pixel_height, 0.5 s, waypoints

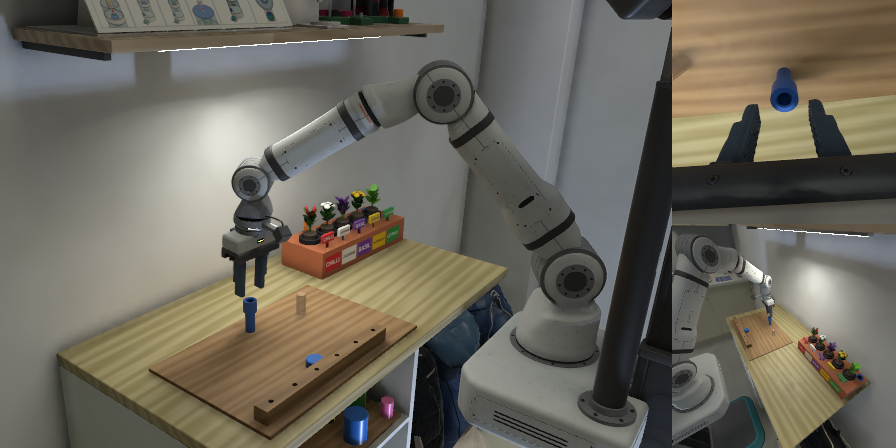R -151 556 1131, -5 100 4, -62 0 -78, 42. Base. Camera 665, 1 35 94, 100 -3 0

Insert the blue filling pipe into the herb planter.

R249289100500500501500
